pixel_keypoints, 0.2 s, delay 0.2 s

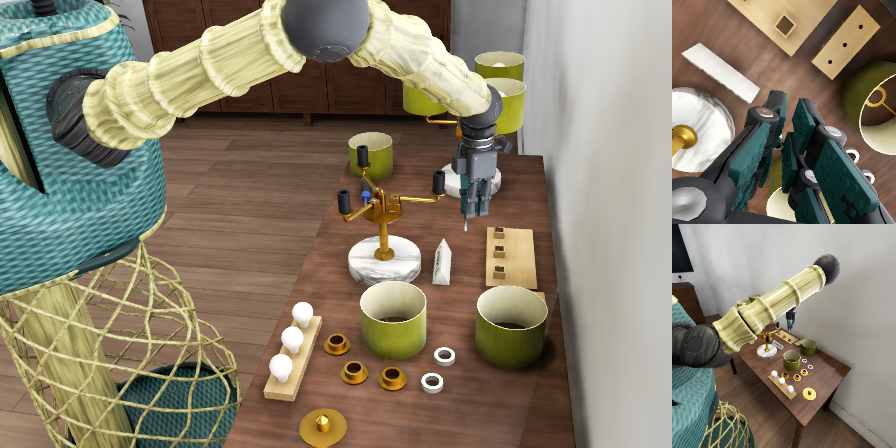R 295 -36 1338, 8 84 54, 19 52 -83, 9. Base. Camera 937, -7 -84 -53

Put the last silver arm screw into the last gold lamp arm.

R610341503605416498612421506 B500500500
